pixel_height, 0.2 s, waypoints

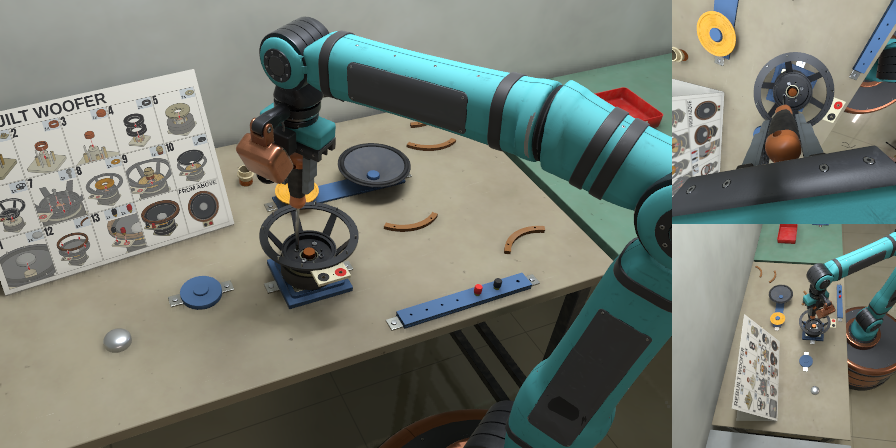R -43 686 884, -1 100 0, 83 1 -55, 33. Camera 901, 2 66 75, 100 -3 0

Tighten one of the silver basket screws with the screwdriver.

R296181212500559500490
